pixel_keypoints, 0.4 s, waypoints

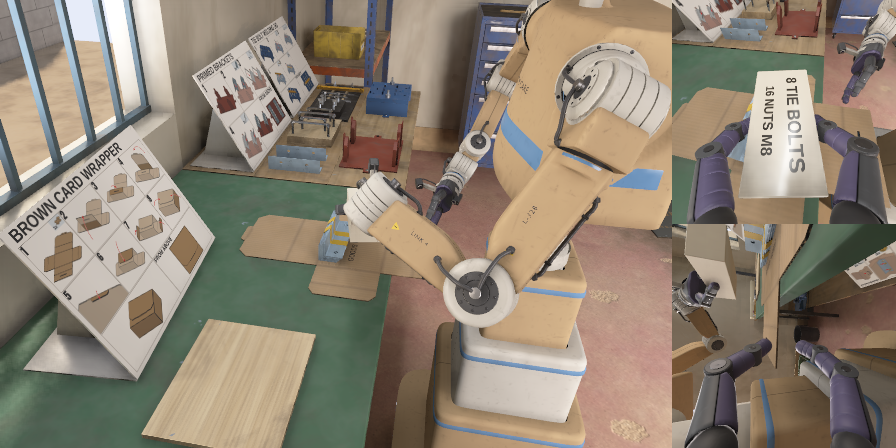R 220 2 1274, -48 65 -59, 3 68 73, 28, tips 0 -22 146, 0 22 147. L 61 -26 1102, -5 7 100, 100 0 5, 59, tips 0 37 145, 0 -39 146. Base. Camera 664, 2 -85 -52

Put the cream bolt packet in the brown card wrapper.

R608454500591488498589511502t500500500i500501500 L531491544549500534519496544t500469490i500547482 B500500500
